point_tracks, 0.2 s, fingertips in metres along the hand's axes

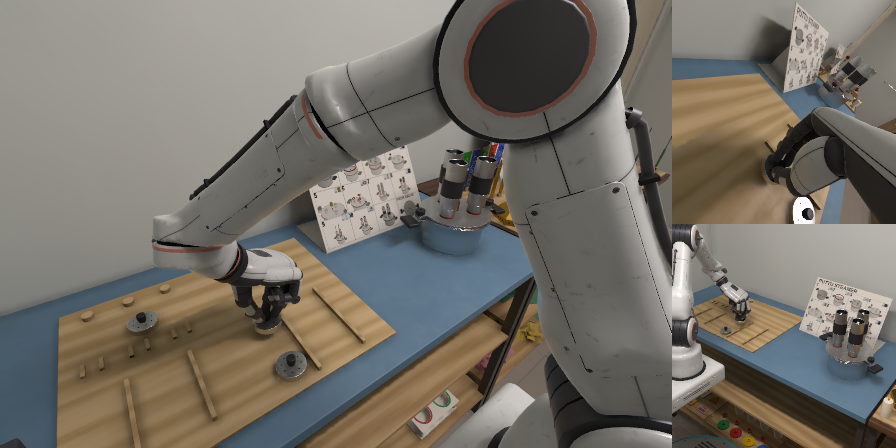R -146 181 678, -2 86 51, 56 -41 72, 8, tips 22 51 176, 33 79 177, 9 82 178, -14 58 88, -30 57 79. Base. Camera 571, 2 -86 -50
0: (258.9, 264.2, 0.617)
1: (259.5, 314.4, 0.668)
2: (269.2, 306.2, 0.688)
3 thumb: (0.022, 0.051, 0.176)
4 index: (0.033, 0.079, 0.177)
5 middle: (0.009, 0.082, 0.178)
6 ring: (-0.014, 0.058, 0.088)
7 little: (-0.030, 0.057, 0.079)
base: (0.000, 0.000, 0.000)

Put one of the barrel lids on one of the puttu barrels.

0: (258.3, 258.0, 0.609)
1: (260.6, 308.1, 0.663)
2: (267.6, 302.3, 0.678)
3 thumb: (0.022, 0.058, 0.174)
4 index: (0.033, 0.075, 0.176)
5 middle: (0.009, 0.077, 0.176)
6 ring: (-0.014, 0.059, 0.084)
7 little: (-0.029, 0.058, 0.076)
